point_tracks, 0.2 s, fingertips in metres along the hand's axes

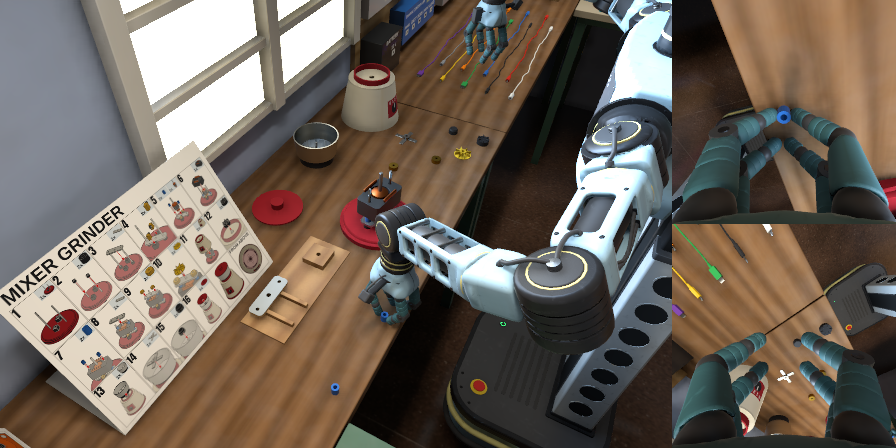R 384 -449 1322, 0 71 70, 44 63 -64, 36, tips 19 -26 131, 19 26 131, -19 26 131, -19 -26 131. L 106 162 969, 0 71 70, -72 -49 50, 12, tips 19 14 132, 19 -14 132, -19 -10 131, -19 8 131. Base. Camera 815, 0 -71 -70
0: (491.3, 5.1, 1.237)
1: (474.9, 47.3, 1.339)
2: (488.3, 56.1, 1.304)
3 thumb: (0.019, -0.026, 0.131)
4 index: (0.019, 0.026, 0.131)
5 middle: (-0.019, 0.026, 0.131)
6 ring: (-0.019, -0.026, 0.131)
10: (395.2, 266.9, 0.885)
11: (383.7, 302.7, 0.977)
12: (396.4, 312.2, 0.961)
13 thumb: (0.019, 0.014, 0.132)
14 index: (0.019, -0.014, 0.132)
15 middle: (-0.019, -0.010, 0.131)
16 ring: (-0.019, 0.008, 0.131)
base: (0.000, 0.000, 0.000)

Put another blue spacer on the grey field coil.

0: (491.4, 5.1, 1.237)
1: (475.0, 47.3, 1.339)
2: (488.3, 56.0, 1.304)
10: (395.2, 267.0, 0.885)
11: (384.0, 303.0, 0.977)
12: (396.0, 311.9, 0.962)
13 thumb: (0.019, 0.013, 0.131)
14 index: (0.019, -0.013, 0.131)
15 middle: (-0.019, -0.005, 0.131)
16 ring: (-0.019, 0.004, 0.131)
